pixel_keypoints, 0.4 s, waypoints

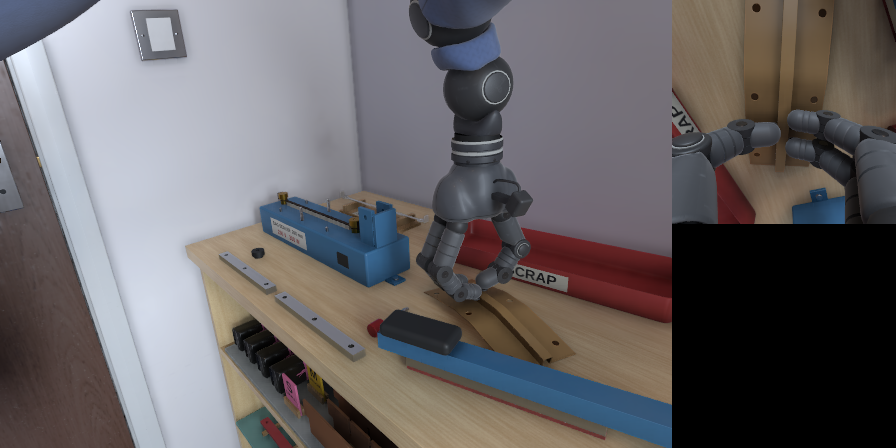R 188 88 599, 9 94 34, -95 19 -26, 5, tips 0 -15 159, 15 12 161, -15 13 160. Camera 339, -10 -93 -35

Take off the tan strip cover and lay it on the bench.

R637491512642612511630617513t500502499i500498498m500498499
